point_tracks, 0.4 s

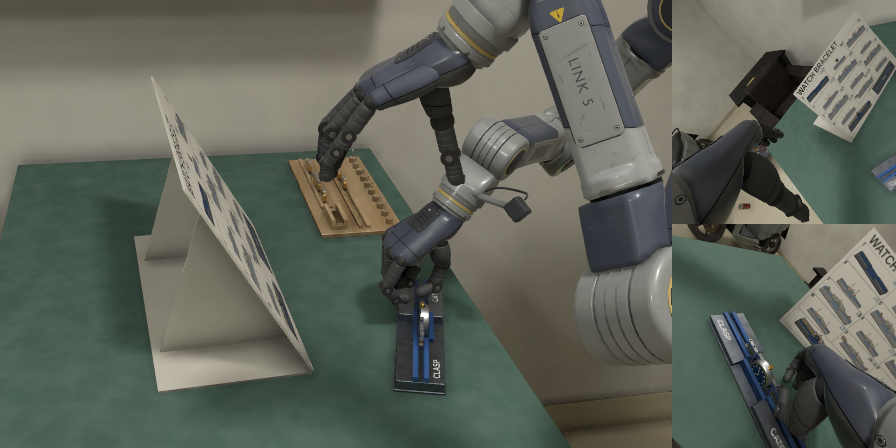R 103 106 1254, -5 88 47, -90 16 -40, 1, tips 17 35 104, 18 60 107, 6 43 74, -10 40 66, -21 39 60. L 55 -54 876, -4 90 44, 99 10 -13, 96, tips 15 12 123, 21 -106 124, 4 -106 125, -13 -107 122, -28 -104 102. Base. Camera 676, 3 -90 -44
0: (419.1, 223.4, 1.198)
1: (417.6, 299.7, 1.258)
2: (404.0, 302.7, 1.249)
3: (0.017, 0.035, 0.104)
4: (0.018, 0.060, 0.107)
5: (0.006, 0.043, 0.074)
6: (-0.010, 0.040, 0.066)
7: (-0.021, 0.039, 0.060)
10: (401.5, 42.3, 0.823)
11: (453.9, 172.3, 0.868)
12: (332.7, 160.5, 0.883)
13: (0.015, 0.012, 0.123)
14: (0.021, -0.106, 0.124)
15: (0.004, -0.106, 0.125)
16: (-0.013, -0.107, 0.122)
17: (-0.028, -0.104, 0.102)
base: (0.000, 0.000, 0.000)

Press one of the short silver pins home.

0: (418.6, 220.3, 1.195)
1: (418.2, 296.6, 1.256)
2: (402.7, 300.0, 1.246)
3: (0.019, 0.033, 0.108)
10: (399.6, 43.0, 0.823)
11: (452.3, 172.9, 0.868)
12: (331.1, 161.2, 0.883)
